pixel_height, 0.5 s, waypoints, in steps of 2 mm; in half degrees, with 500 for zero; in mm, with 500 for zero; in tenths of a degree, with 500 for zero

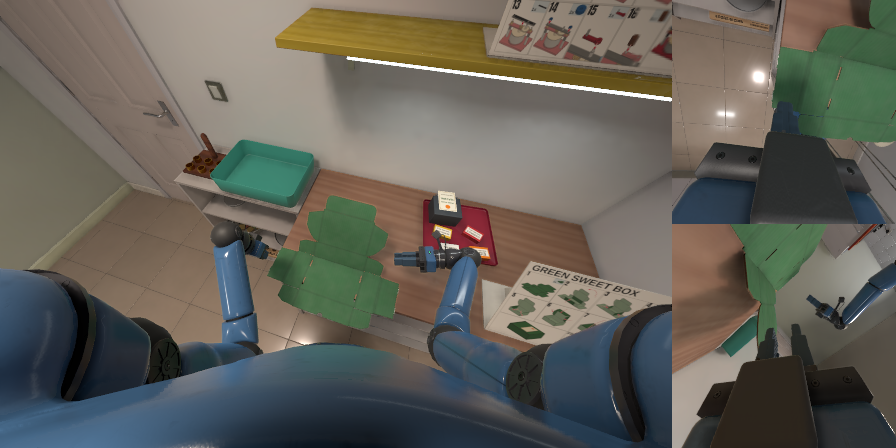R 220 744 340, -95 29 13, -27 -50 -82, 22. L -263 739 355, 16 97 20, 94 -9 -32, 0. Base. Camera 1734, 0 83 55, 100 0 0

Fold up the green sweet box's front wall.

R396258496500500500500 L262254498500500500501 B468581423
